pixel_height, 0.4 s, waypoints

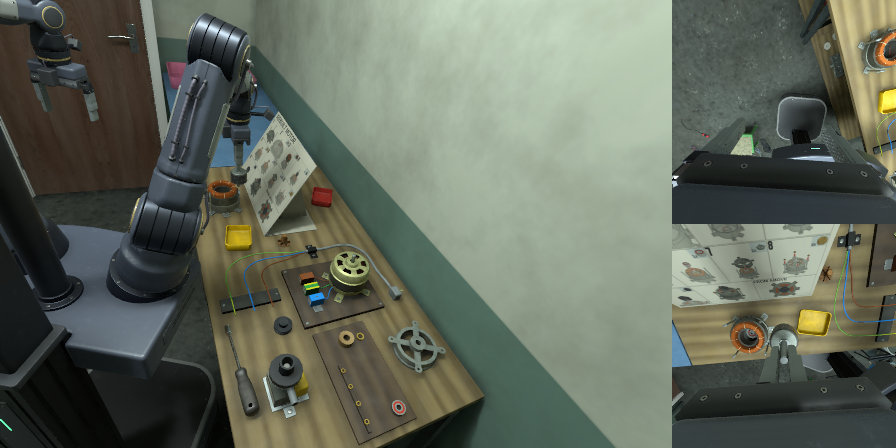R -206 535 938, 1 100 -1, 40 -1 -92, 11. L -627 440 885, 0 100 0, 100 0 -9, 110. Base. Camera 780, 11 61 78, 98 -18 0

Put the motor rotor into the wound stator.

R223152221500500500489 L070110340500500500500 B500500500
